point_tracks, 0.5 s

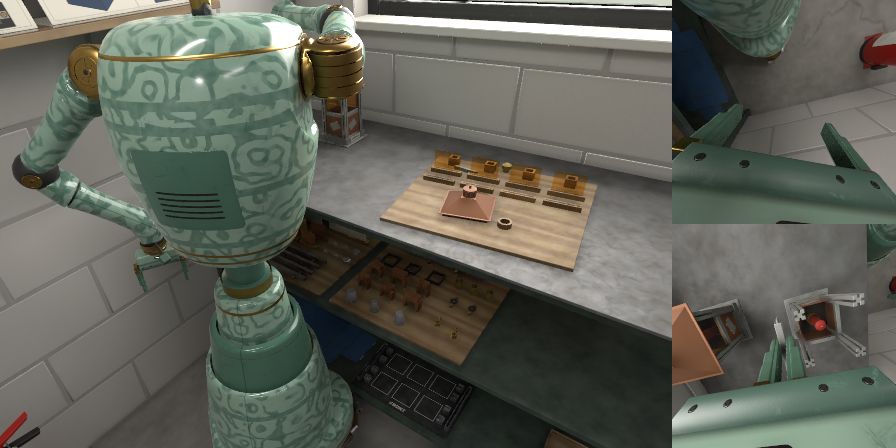R -119 -424 1422, 12 87 48, -64 44 -63, 8. L -511 172 1359, 5 84 55, -91 27 -33, 110. Base. Camera 1497, -6 -84 -54
0: (290.8, 48.0, 1.364)
1: (300.2, 87.1, 1.431)
2: (294.1, 89.4, 1.413)
10: (154.4, 247.9, 1.294)
11: (142.5, 286.9, 1.338)
12: (187.0, 273.5, 1.381)
base: (0.000, 0.000, 0.000)

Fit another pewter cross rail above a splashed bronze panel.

0: (290.5, 51.5, 1.373)
1: (299.2, 90.4, 1.439)
2: (294.9, 92.1, 1.426)
10: (154.5, 247.9, 1.293)
11: (142.6, 286.9, 1.338)
12: (187.1, 273.5, 1.380)
